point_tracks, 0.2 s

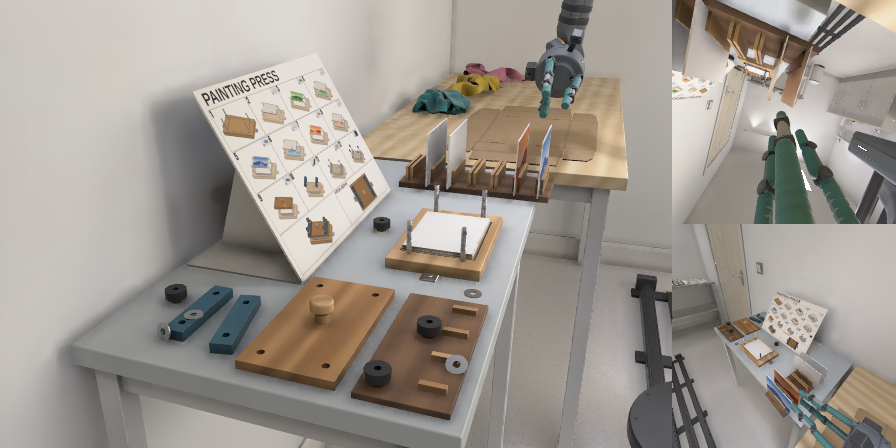R 431 -243 1271, -36 54 -76, 53 79 31, 36. Base. Camera 416, -2 -93 -37
0: (556.7, 79.0, 1.362)
1: (544.8, 89.4, 1.262)
2: (556.9, 113.3, 1.279)
base: (0.000, 0.000, 0.000)

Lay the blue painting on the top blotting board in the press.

0: (557.1, 101.6, 1.388)
1: (544.3, 109.4, 1.287)
2: (556.6, 133.0, 1.300)
